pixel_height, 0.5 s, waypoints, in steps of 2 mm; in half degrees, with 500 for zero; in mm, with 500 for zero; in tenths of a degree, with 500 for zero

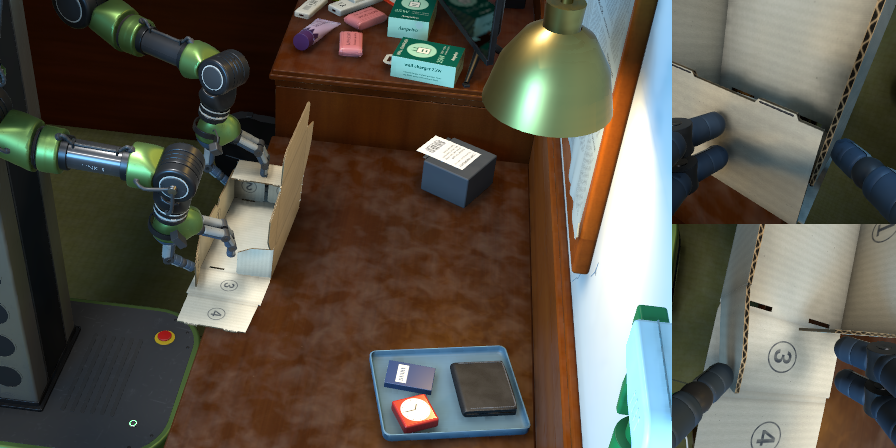R -182 1180 1425, 43 85 30, 87 -48 11, 64, tips 0 -41 145, 12 40 146, -12 40 147. L -138 1185 1691, 44 90 -3, -90 44 4, 65, tips 0 39 145, 12 -44 146, -12 -43 146. Base. Camera 1955, 3 61 79, 100 -4 0

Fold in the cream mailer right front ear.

R242232389512456502499t500500500i500500500m500500500 L242177380501500504485t500498500i500506501m500506501 B500500500
